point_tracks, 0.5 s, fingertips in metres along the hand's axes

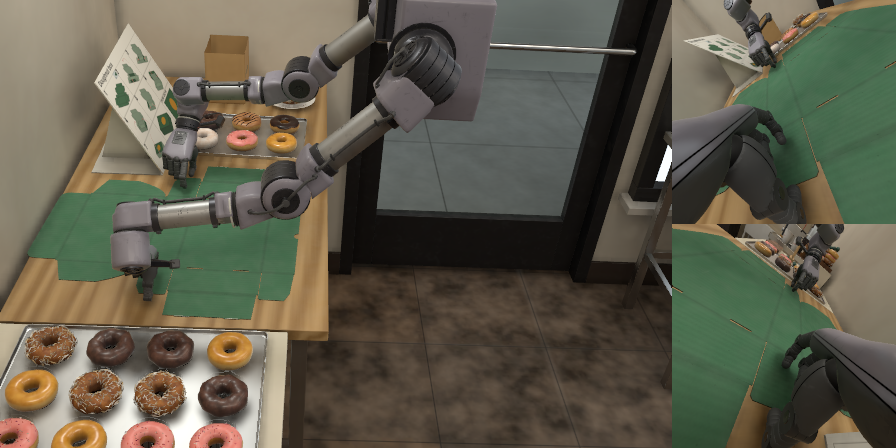R -401 -114 2019, -7 87 48, -19 47 -86, 34, tips 17 13 111, 24 81 114, 5 43 75, -11 40 66, -27 38 59. L -409 134 1660, -7 76 65, 15 65 -75, 35, tips 16 -12 112, 24 -81 114, 5 -44 75, -11 -40 66, -27 -38 60. Base. Camera 1922, 5 -82 -57
0: (183.9, 139.0, 1.961)
1: (188.8, 176.4, 2.043)
2: (181.5, 184.9, 1.996)
3 thumb: (0.017, 0.013, 0.111)
4 index: (0.024, 0.081, 0.114)
5 middle: (0.005, 0.043, 0.075)
6 ring: (-0.011, 0.040, 0.066)
7 little: (-0.027, 0.038, 0.059)
10: (143.8, 243.5, 1.582)
11: (148.5, 293.1, 1.639)
12: (149.4, 275.3, 1.680)
13 thumb: (0.016, -0.012, 0.112)
14 index: (0.024, -0.081, 0.114)
15 middle: (0.005, -0.044, 0.075)
16 ring: (-0.011, -0.040, 0.066)
17 little: (-0.027, -0.038, 0.060)
base: (0.000, 0.000, 0.000)

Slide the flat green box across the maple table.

0: (183.2, 142.9, 1.947)
1: (187.5, 181.3, 2.024)
2: (181.4, 188.3, 1.985)
3 thumb: (0.014, 0.011, 0.114)
10: (146.4, 239.3, 1.598)
11: (150.9, 286.5, 1.659)
12: (151.6, 272.3, 1.692)
13 thumb: (0.014, -0.012, 0.114)
16 ring: (-0.011, -0.040, 0.067)
